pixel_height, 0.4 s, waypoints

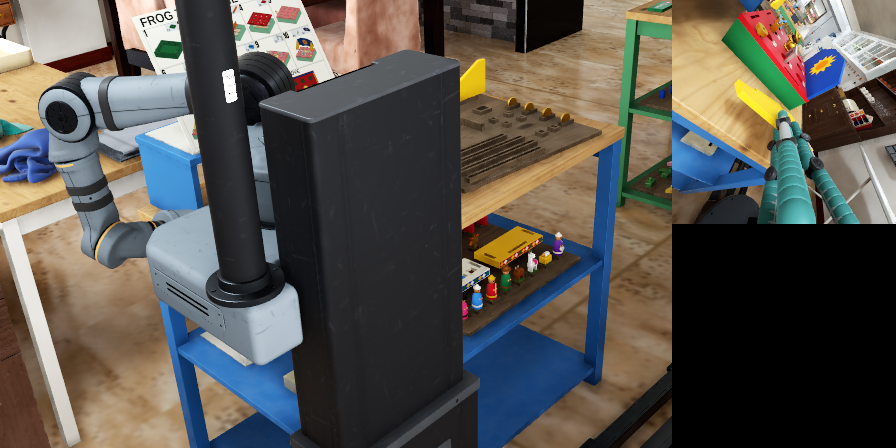R -211 738 1393, 74 33 58, 20 -94 28, 16. Base. Camera 816, -4 46 89, 100 8 0

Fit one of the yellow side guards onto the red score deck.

R281198125453512528484 B500500500
